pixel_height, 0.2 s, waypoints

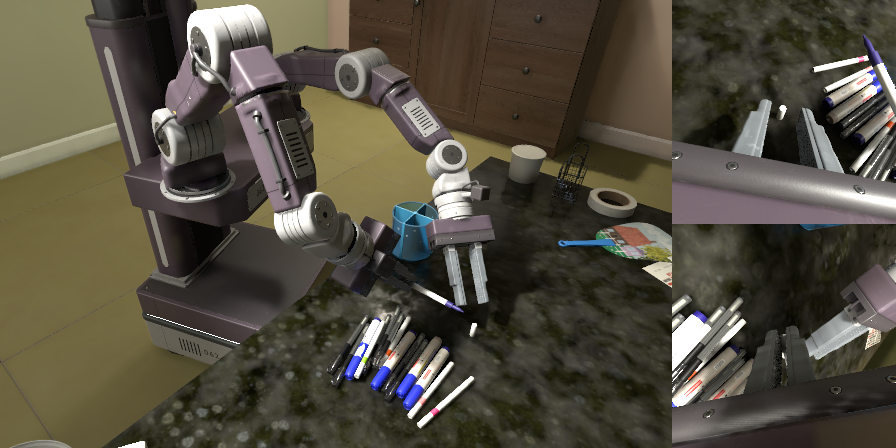R 122 530 594, 62 71 33, 50 -68 54, 8. L 243 570 594, 12 67 -74, -99 0 -16, 30. Camera 633, 0 57 82, 100 0 0

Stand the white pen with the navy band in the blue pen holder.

R404280103500500500499 L471305050
